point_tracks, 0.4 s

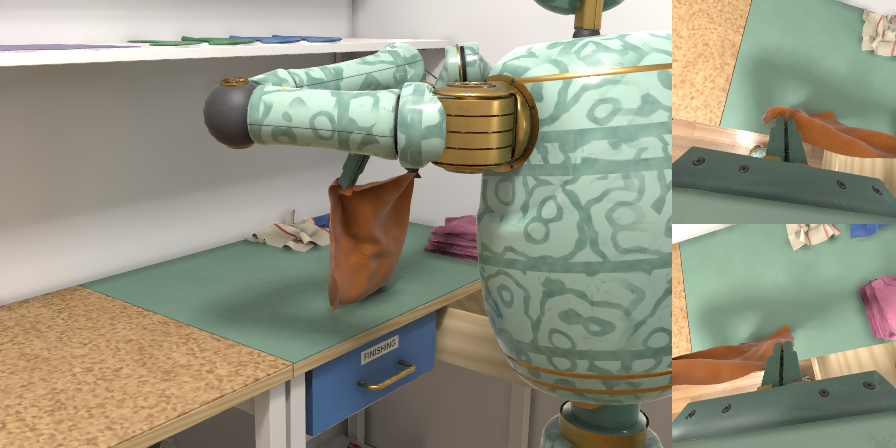R 144 -110 1501, -36 77 52, 65 -19 74, 2. L 20 -74 1354, -36 78 51, 65 -18 74, 2. Base. Camera 1312, 0 -97 -24
0: (440.2, 109.1, 1.439)
1: (409.0, 164.7, 1.493)
2: (415.8, 163.1, 1.509)
10: (375.1, 118.3, 1.293)
11: (351.5, 177.8, 1.363)
12: (342.9, 179.8, 1.346)
base: (0.000, 0.000, 0.000)

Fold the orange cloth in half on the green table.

0: (445.8, 80.6, 1.414)
1: (414.8, 139.3, 1.466)
2: (422.2, 137.8, 1.483)
10: (380.7, 86.8, 1.270)
11: (358.0, 150.0, 1.339)
12: (348.9, 151.7, 1.322)
